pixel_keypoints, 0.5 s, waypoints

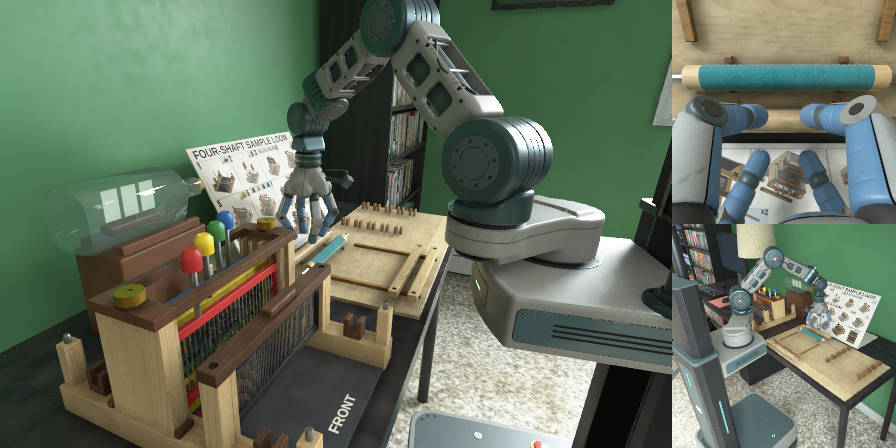R -68 18 918, -3 94 34, -93 10 -36, 49, tips 0 -34 158, 34 0 158, 0 34 157, -33 0 158. Base. Camera 388, 2 -94 -33

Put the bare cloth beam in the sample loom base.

R471460512482529509459534512t500500500i499500500m500500500r501500500 B500500500
